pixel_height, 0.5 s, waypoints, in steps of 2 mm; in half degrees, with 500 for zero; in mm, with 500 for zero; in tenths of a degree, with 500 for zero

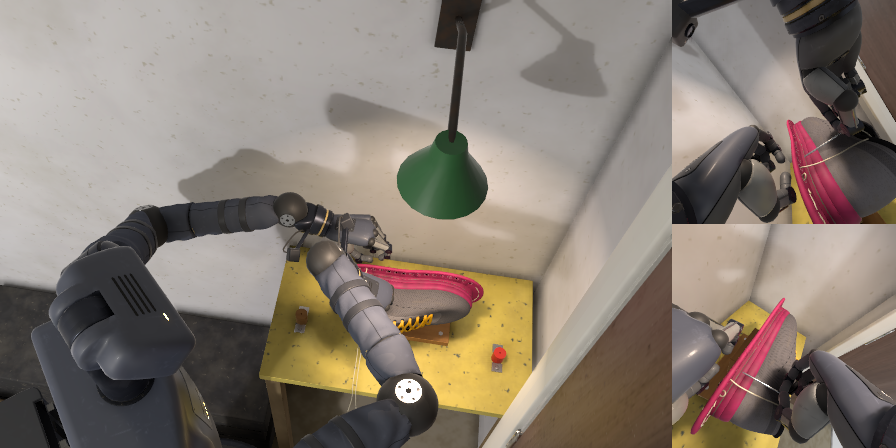R 84 1278 649, -8 99 12, 97 10 -20, 0, tips 17 39 106, 20 51 108, 7 45 63, -10 43 56, -22 41 51. L 105 1277 752, 53 84 -15, -82 55 14, 5, tips 17 -33 107, 18 -62 108, 7 -43 74, -10 -40 66, -21 -39 60. Base. Camera 1487, 1 83 55, 100 -1 0

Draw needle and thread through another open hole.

R370294105500502500501t502511493i502488491m500500500r500500500l501500501 L377259105500500500499t500501500i500500500m500499500r500500499l500500500 B500500500
